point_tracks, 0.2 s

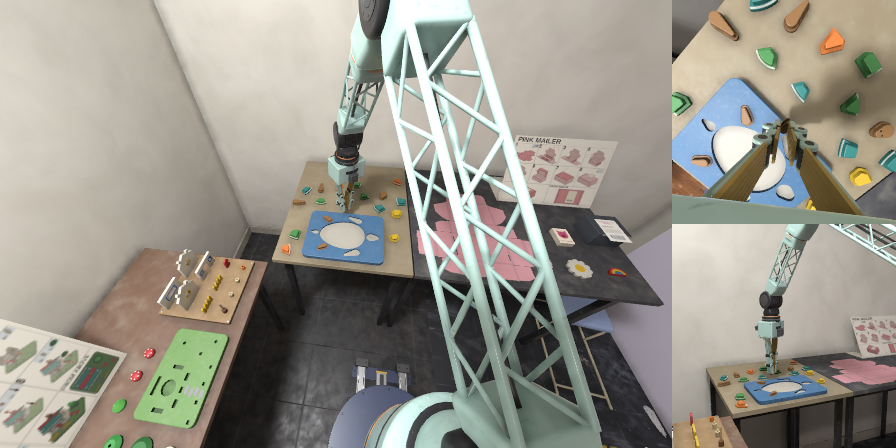R 40 -84 1062, 0 65 76, 86 -39 32, 13. Base. Camera 1582, 0 -65 -76
0: (344.8, 183.0, 0.971)
1: (340.9, 205.3, 1.057)
2: (347.2, 202.7, 1.067)
base: (0.000, 0.000, 0.000)

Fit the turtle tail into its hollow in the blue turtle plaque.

0: (335.7, 187.3, 0.949)
1: (333.5, 210.5, 1.032)
2: (337.8, 206.6, 1.047)
